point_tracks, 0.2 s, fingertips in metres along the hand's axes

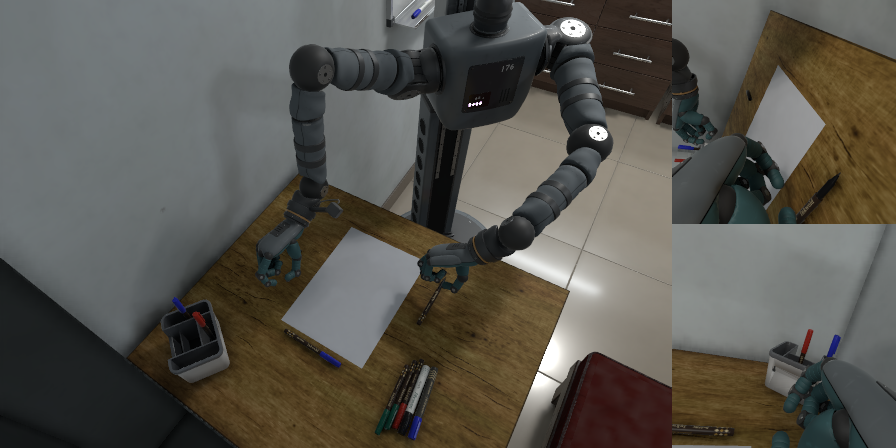R -118 129 955, 2 95 32, -80 21 -56, 9, tips 17 30 106, 18 65 108, 6 43 74, -10 40 66, -21 39 60. L 218 135 971, -18 85 49, 83 41 -39, 9, tips 17 -30 107, 18 -65 108, 6 -43 74, -10 -40 66, -21 -39 60. Camera 1656, -8 -61 -79
0: (276.0, 230.5, 0.917)
1: (285.6, 281.6, 0.964)
2: (273.6, 285.4, 0.947)
3 thumb: (0.017, 0.030, 0.106)
4 index: (0.018, 0.065, 0.108)
5 middle: (0.006, 0.043, 0.074)
6 ring: (-0.010, 0.040, 0.066)
7 little: (-0.021, 0.039, 0.060)
10: (452.5, 239.3, 0.911)
11: (441.4, 288.4, 0.965)
12: (429.1, 282.2, 0.976)
13 thumb: (0.017, -0.030, 0.107)
14 index: (0.018, -0.065, 0.108)
15 middle: (0.006, -0.043, 0.074)
16 ring: (-0.010, -0.040, 0.066)
17 little: (-0.021, -0.039, 0.060)

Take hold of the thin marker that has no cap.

0: (276.0, 230.5, 0.917)
1: (285.7, 281.5, 0.964)
2: (273.6, 285.4, 0.947)
3 thumb: (0.017, 0.029, 0.107)
5 middle: (0.006, 0.043, 0.075)
6 ring: (-0.010, 0.039, 0.066)
10: (452.6, 239.5, 0.911)
11: (441.5, 288.5, 0.965)
12: (429.2, 282.3, 0.976)
14 index: (0.017, -0.064, 0.108)
